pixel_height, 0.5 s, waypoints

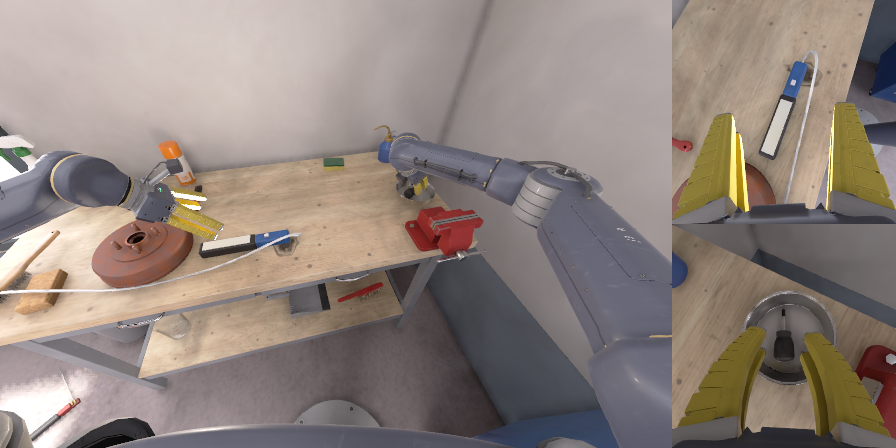R 294 517 711, 40 80 45, 60 14 -79, 48. L -327 415 432, 50 77 40, 62 0 -79, 109. Camera 586, 0 72 70, 100 0 0

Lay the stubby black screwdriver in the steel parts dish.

R421168164513482521542 L210215171500500500501
